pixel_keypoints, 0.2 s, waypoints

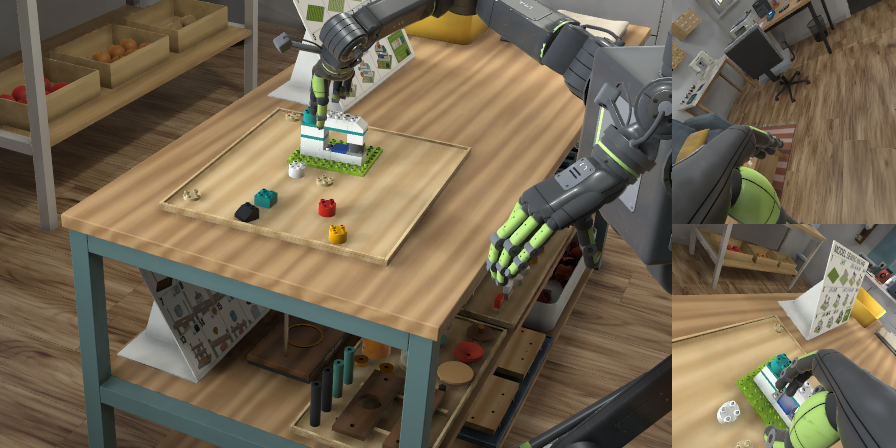R -31 -203 1964, -11 86 50, -7 -51 86, 41, tips 15 18 124, 24 75 125, 6 75 125, -10 41 66, -22 39 59. L 241 45 1215, -4 87 49, 98 -6 19, 96, tips 15 12 123, 21 -106 124, 4 -106 125, -13 -107 122, -28 -104 102. Base. Camera 912, 4 -87 -49

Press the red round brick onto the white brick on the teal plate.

R491274485488377483483354486t500500500r500499500l500500500 L721417500 B500500500
